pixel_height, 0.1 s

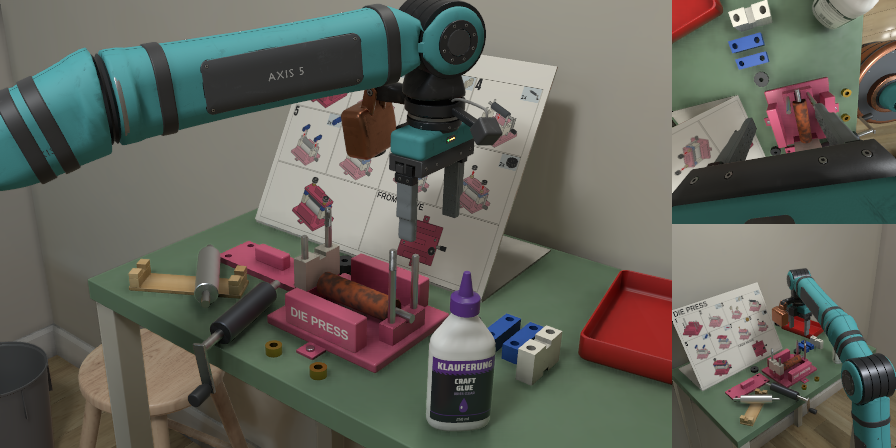R 113 408 930, 0 100 0, -65 0 -76, 82. Camera 578, 0 41 91, 100 1 0

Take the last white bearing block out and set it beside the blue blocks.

R377206169500500500500
